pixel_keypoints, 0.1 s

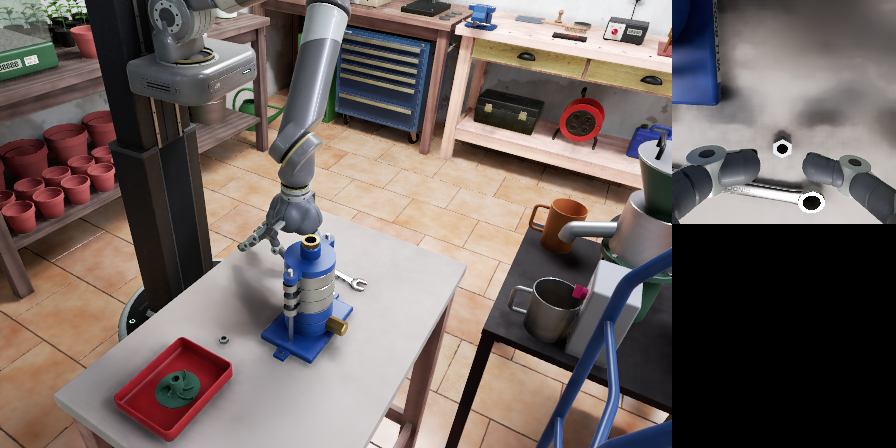R -89 84 1064, -5 81 58, -86 -33 38, 31, tips 0 -30 157, 30 122 160, 0 24 160, -30 124 157. Camera 713, 5 -82 -58

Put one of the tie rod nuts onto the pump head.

R459488500467560501450550499t500503501i500504496m500500500r500500500
